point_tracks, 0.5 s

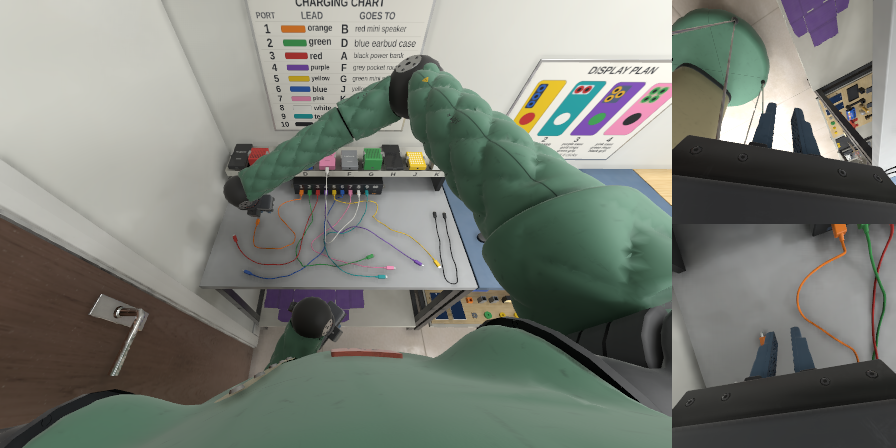R -260 -52 860, 3 19 98, 100 6 -4, 19. L -7 308 688, 22 50 84, 64 -73 26, 21. Base. Head -9 54. Camera 1551, 0 -58 -82
0: (251.6, 199.4, 0.742)
1: (258.7, 208.4, 0.861)
2: (269.3, 209.0, 0.859)
10: (321.8, 322.4, 0.587)
11: (337.1, 322.4, 0.694)
12: (328.2, 334.2, 0.683)
base: (0.000, 0.000, 0.000)
head: (-0.164, 0.948)

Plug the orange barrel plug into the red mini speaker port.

0: (237.2, 208.2, 0.749)
1: (246.4, 216.1, 0.867)
2: (256.8, 216.9, 0.865)
10: (321.9, 322.7, 0.587)
11: (337.2, 322.6, 0.693)
12: (328.3, 334.4, 0.682)
